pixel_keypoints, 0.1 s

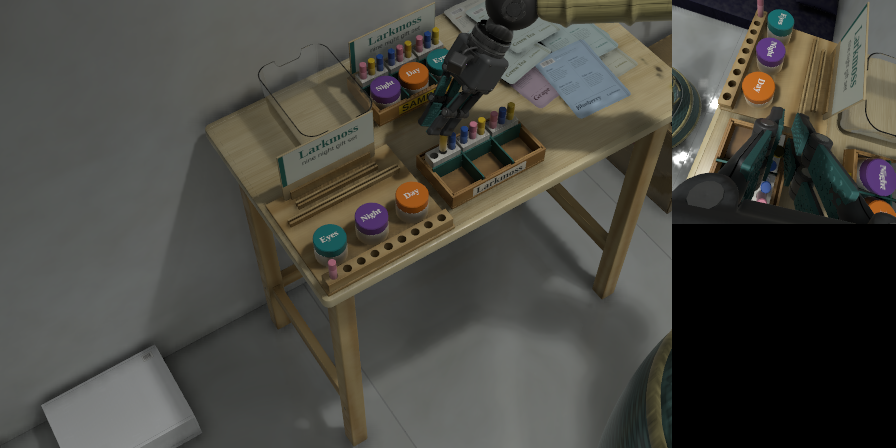R 168 -168 1569, -44 73 52, -50 -68 53, 12. Camera 1324, -6 -58 -81

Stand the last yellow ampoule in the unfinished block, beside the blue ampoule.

R638259503606357504596341502
